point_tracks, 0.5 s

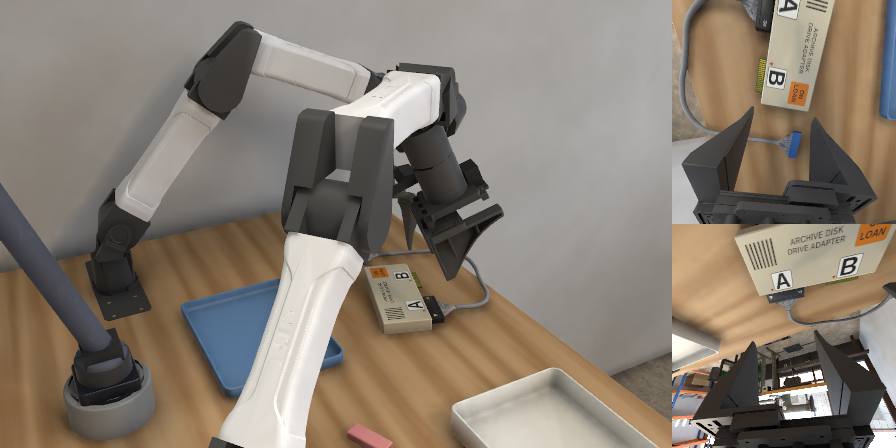R 145 48 973, 42 79 44, -14 -43 89, 75. L 78 33 1114, 6 99 13, -99 7 -11, 75. Camera 1379, -2 -89 -45
0: (407.0, 187.4, 0.920)
1: (449.3, 274.7, 0.930)
2: (430.5, 242.4, 1.015)
10: (380.7, 168.0, 1.098)
11: (354.8, 245.9, 1.108)
12: (413.7, 241.5, 1.119)

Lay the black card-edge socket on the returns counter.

10: (380.3, 176.6, 1.103)
11: (354.9, 254.2, 1.112)
12: (413.5, 249.4, 1.123)
